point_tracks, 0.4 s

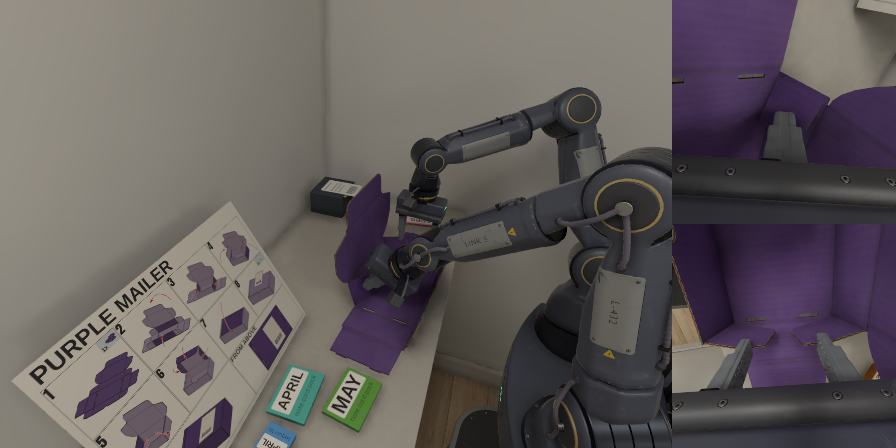R 204 37 953, -1 84 55, -89 -26 38, 67. L 76 136 852, -45 40 79, -77 -62 -13, 0. Base. Camera 628, 0 -84 -54
0: (421.6, 196.4, 0.887)
1: (432.1, 242.5, 0.937)
2: (398.9, 233.1, 0.970)
10: (399.5, 266.2, 0.757)
11: (364.9, 280.1, 0.851)
12: (371.6, 285.4, 0.853)
base: (0.000, 0.000, 0.000)

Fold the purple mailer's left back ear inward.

0: (421.1, 199.8, 0.893)
1: (432.5, 245.5, 0.941)
2: (398.7, 236.2, 0.975)
10: (398.8, 266.6, 0.756)
11: (364.4, 280.4, 0.851)
12: (371.2, 285.6, 0.853)
